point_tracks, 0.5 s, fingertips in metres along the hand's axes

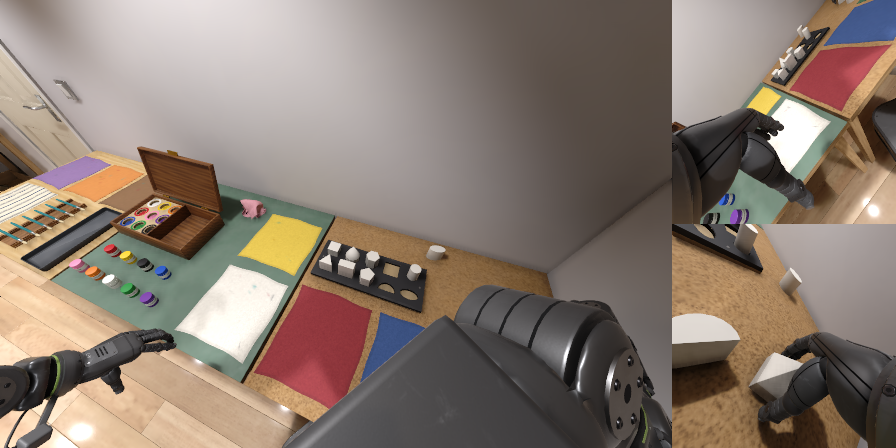R 546 276 696, 0 69 73, -31 -69 65, 68, tips 13 -1 105, 19 79 105, 5 80 106, -8 34 55, -18 33 49. L -389 290 460, 0 69 72, -60 58 -55, 81, tips 13 10 103, 18 -89 104, 3 -90 105, -11 -90 102, -24 -88 86. Base. Camera 1495, 0 -69 -72
0: (536.0, 294.2, 0.609)
1: (523.0, 325.9, 0.667)
2: (499.6, 298.9, 0.725)
3 thumb: (0.013, -0.001, 0.105)
4 index: (0.019, 0.079, 0.105)
5 middle: (0.005, 0.080, 0.106)
6 ring: (-0.008, 0.034, 0.055)
7 little: (-0.018, 0.033, 0.049)
10: (101.6, 347.2, 0.373)
11: (117.7, 388.4, 0.432)
12: (170.2, 342.7, 0.488)
13 thumb: (0.013, 0.010, 0.103)
14 index: (0.018, -0.089, 0.104)
15 middle: (0.003, -0.090, 0.105)
16 ring: (-0.011, -0.090, 0.102)
17 little: (-0.024, -0.088, 0.086)
base: (0.000, 0.000, 0.000)

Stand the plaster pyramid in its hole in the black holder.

0: (536.0, 294.2, 0.609)
1: (520.4, 322.9, 0.673)
2: (501.9, 301.5, 0.719)
3 thumb: (0.013, 0.008, 0.105)
4 index: (0.019, 0.069, 0.105)
5 middle: (0.005, 0.070, 0.106)
7 little: (-0.018, 0.032, 0.050)
10: (101.7, 347.2, 0.373)
11: (117.7, 388.4, 0.432)
12: (170.2, 342.8, 0.488)
15 middle: (0.003, -0.089, 0.105)
